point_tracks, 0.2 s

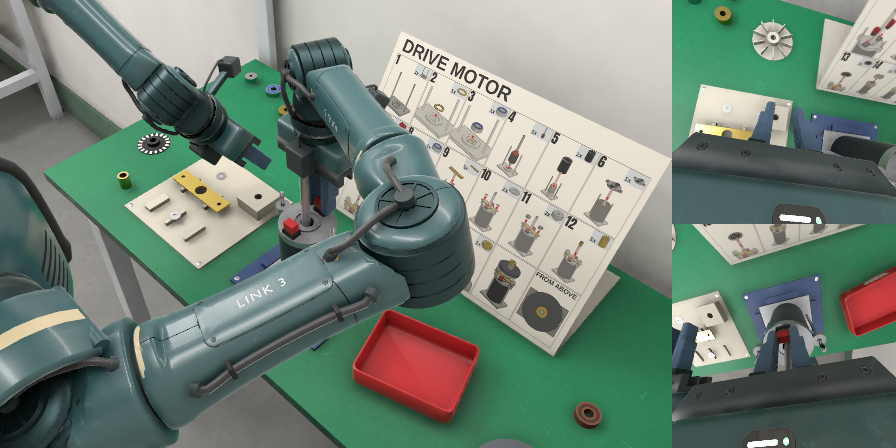R -20 -33 899, 0 68 73, 72 51 -47, 17. L -125 -105 1024, 42 28 86, 70 51 -50, 26. Base. Camera 1587, 0 -69 -73
0: (318.8, 129.2, 0.811)
1: (310.8, 192.0, 0.908)
2: (330.0, 205.4, 0.891)
10: (208.4, 123.1, 0.920)
11: (263.6, 161.6, 1.012)
12: (244.7, 148.0, 1.035)
base: (0.000, 0.000, 0.000)

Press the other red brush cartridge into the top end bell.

0: (320.2, 140.3, 0.826)
1: (316.1, 204.0, 0.918)
2: (326.6, 211.5, 0.909)
10: (209.6, 123.1, 0.922)
11: (264.5, 161.7, 1.014)
12: (245.6, 148.1, 1.037)
